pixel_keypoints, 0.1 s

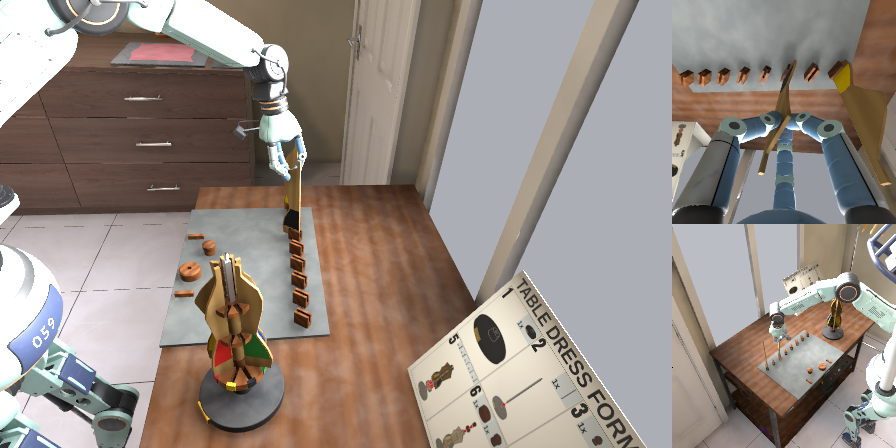R -113 -122 993, 14 85 51, 46 -51 72, 1, tips 0 -11 146, 5 5 145, -6 5 145. Base. Camera 717, 7 -79 -61

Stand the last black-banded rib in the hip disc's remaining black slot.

R442344494449421491456414498t500519489i482487486m520487484
